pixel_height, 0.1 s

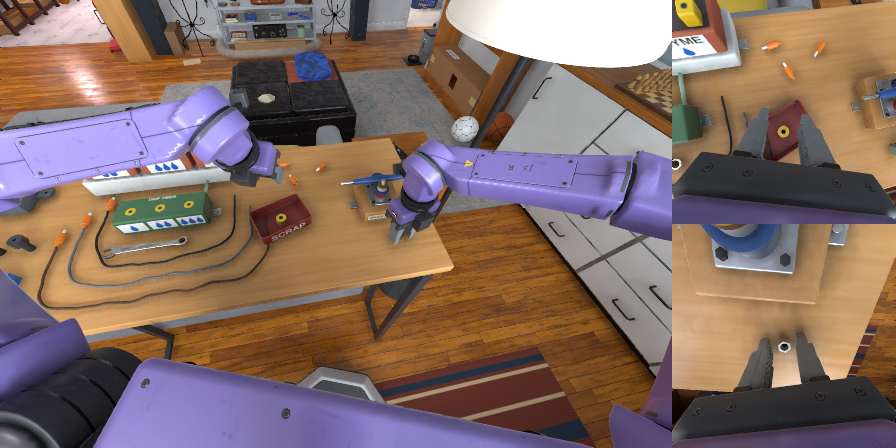R 166 500 324, -1 100 0, 90 0 44, 32. L -137 371 385, 9 86 50, 98 0 -17, 40. Base. Head 10 54. Camera 515, 2 82 57, 100 -2 0

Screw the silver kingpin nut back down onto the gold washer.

R400233014500500500500 L266174144 B500500500
